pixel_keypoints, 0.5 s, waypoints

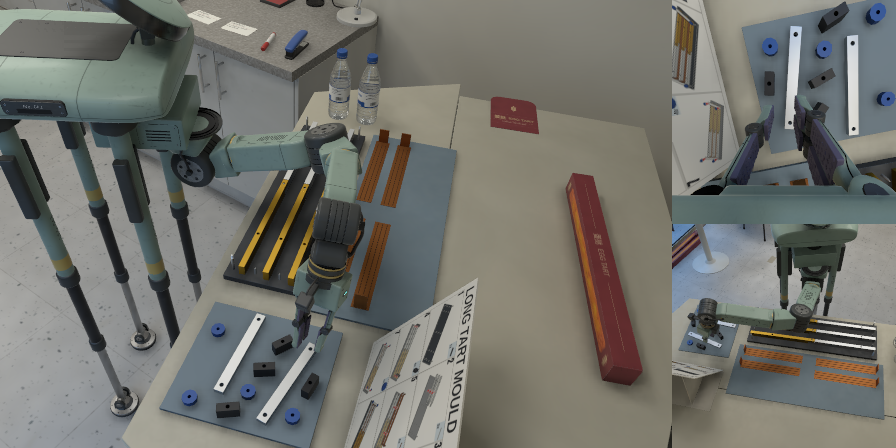R -46 206 979, -19 86 47, -90 -35 27, 26. Base. Camera 933, 5 -72 -69

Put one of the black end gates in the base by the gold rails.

R487636485485725480463709481 B500500500
